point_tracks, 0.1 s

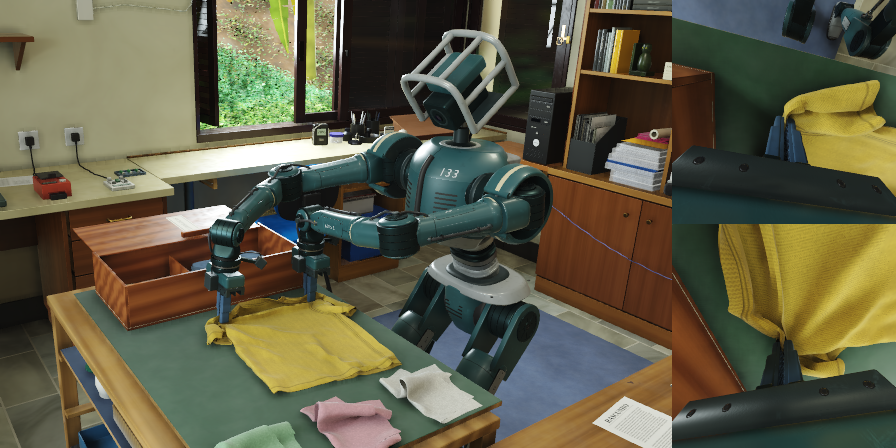R -267 219 1584, -10 95 28, 57 29 -77, 3. L -67 184 1716, -3 95 32, 57 28 -77, 3. Base. Camera 764, 3 -95 -32
0: (224.5, 268.1, 1.550)
1: (219.8, 313.6, 1.593)
2: (224.2, 317.5, 1.575)
10: (309.8, 251.0, 1.678)
11: (311.3, 296.4, 1.707)
12: (306.4, 293.1, 1.725)
base: (0.000, 0.000, 0.000)

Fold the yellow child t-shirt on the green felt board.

0: (224.0, 268.2, 1.549)
1: (217.1, 311.7, 1.602)
2: (226.1, 319.7, 1.565)
10: (309.8, 251.4, 1.678)
11: (314.0, 298.5, 1.698)
12: (303.8, 291.7, 1.735)
